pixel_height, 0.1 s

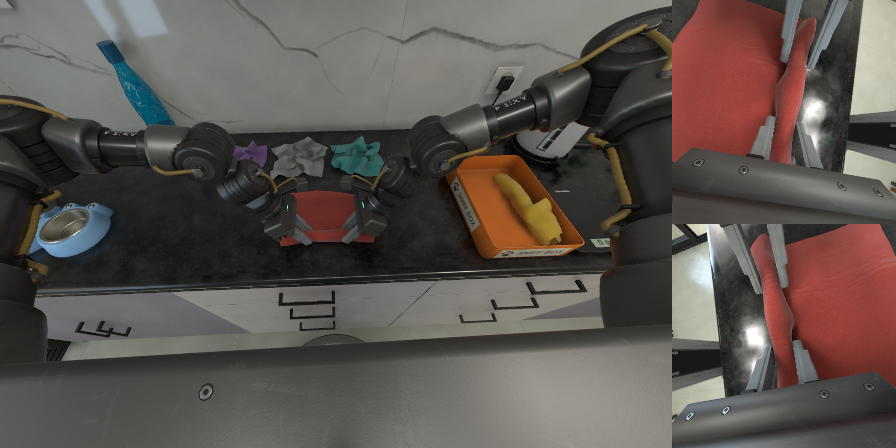R 29 495 305, -50 86 -9, -5 8 100, 26. L -76 497 300, 50 86 -4, 5 -8 -100, 26. Base. Head -3 56. Camera 520, 0 83 56, 100 0 0

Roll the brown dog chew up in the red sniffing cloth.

R346232025483500498496 L306232026483499499496 B500500500
